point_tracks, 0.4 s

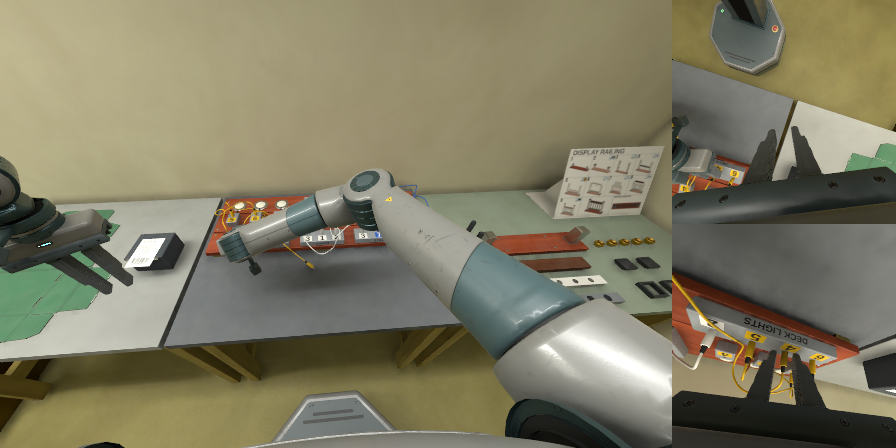R -314 44 790, -30 -3 95, -91 29 -28, 26. L -464 124 473, 3 70 71, -86 38 -34, 26. Base. Camera 681, 0 -69 -73
0: (242.8, 238.7, 0.675)
1: (252.5, 233.4, 0.796)
2: (239.1, 237.5, 0.783)
10: (65.0, 246.0, 0.387)
11: (101.9, 287.0, 0.465)
12: (128.0, 276.8, 0.481)
base: (0.000, 0.000, 0.000)

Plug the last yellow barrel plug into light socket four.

0: (251.2, 242.0, 0.602)
1: (261.6, 238.3, 0.724)
2: (246.7, 242.0, 0.711)
10: (153.9, 234.2, 0.472)
11: (176.3, 275.5, 0.538)
12: (196.2, 265.3, 0.555)
